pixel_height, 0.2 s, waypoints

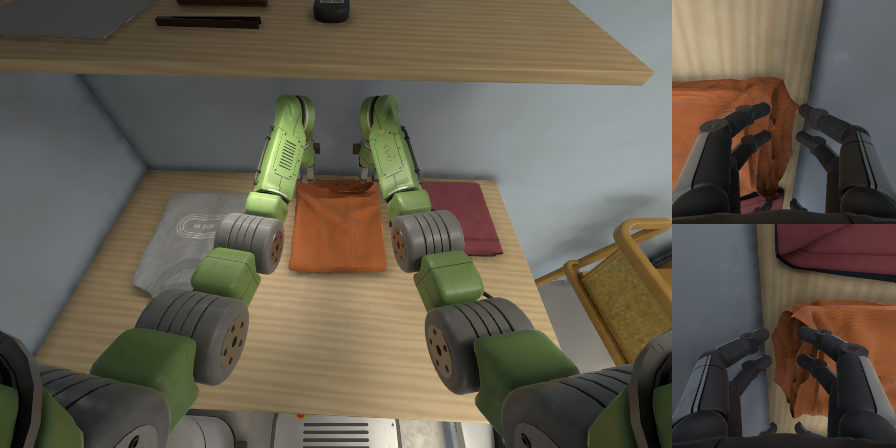R 97 606 629, 0 95 31, 0 31 -95, 30, tips 18 -23 147, 18 23 146, -18 23 146, -18 -23 146. L -91 606 630, 0 95 30, 0 -30 95, 31, tips 18 23 147, 18 -23 147, -18 -23 147, -18 23 147. Base. Head 0 54. Camera 711, 0 82 58, 100 0 0

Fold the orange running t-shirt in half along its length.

R367170106500500500501t500500500i500500500m500500500r500500500 L305169106501500500499t500501500i500500500m500500500r500500500
